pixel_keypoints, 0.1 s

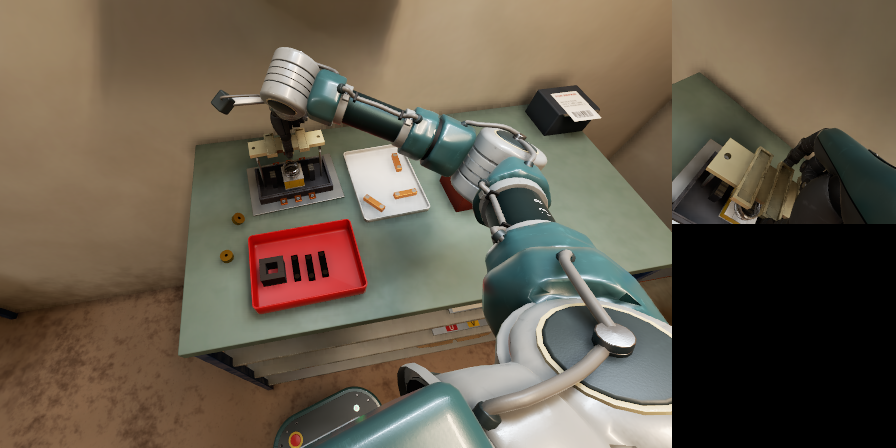R -106 -177 660, 0 54 84, -24 -82 52, 37, tips 15 12 124, 15 84 125, 7 45 63, -10 42 56, -22 42 51. Base. Head -24 57. Camera 604, 0 -54 -84

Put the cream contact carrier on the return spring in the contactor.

R441301505452386510449367498t502529494i503471494m500500500r500499501l501499500 B500500500
